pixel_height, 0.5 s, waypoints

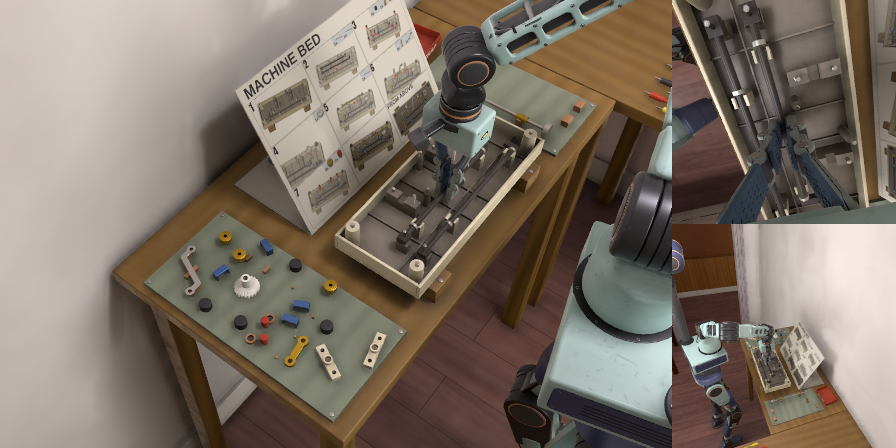R 181 1015 858, 0 100 1, -79 0 61, 8. Base. Camera 1093, -1 79 61, 100 1 0

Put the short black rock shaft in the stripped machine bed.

R446187072500500499530 B500500500
